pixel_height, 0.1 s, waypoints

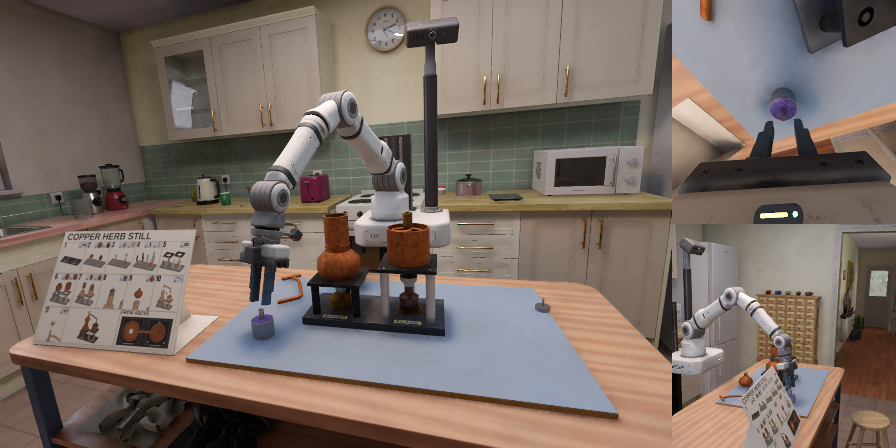R -188 301 704, -16 96 -21, 81 0 -59, 28. Base. Camera 402, -1 20 98, 100 7 0

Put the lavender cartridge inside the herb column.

R258295105518500486500 B500500500
